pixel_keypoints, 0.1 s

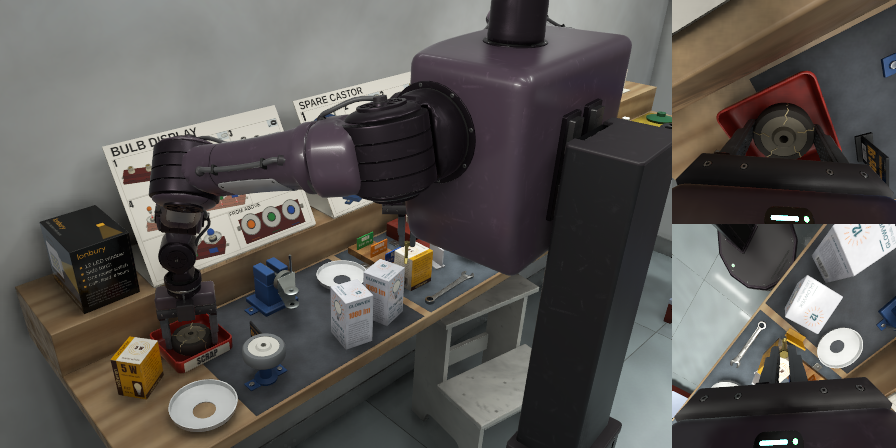R 152 34 1327, 1 88 48, -100 -1 5, 12. L -291 232 1252, 1 88 47, 98 -10 16, 79. Base. Camera 810, -1 -88 -47

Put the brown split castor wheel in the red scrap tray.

R572447500574523500565522500 L349596500385664501327675499 B500500500
